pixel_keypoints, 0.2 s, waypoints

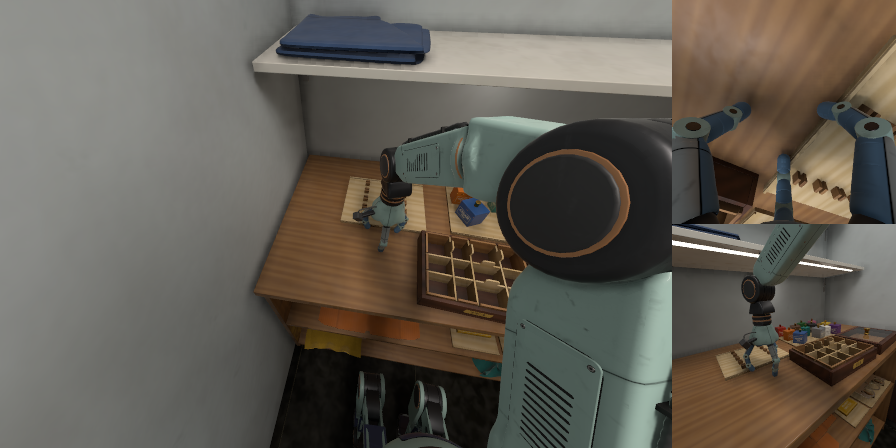R 138 30 673, 0 62 78, 17 -77 62, 84, tips 0 -50 147, 44 25 146, -44 25 147. Base. Camera 565, 0 -62 -78

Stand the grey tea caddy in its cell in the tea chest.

R552470510544531514545494504t500500500i500500500m500499500 B500500500
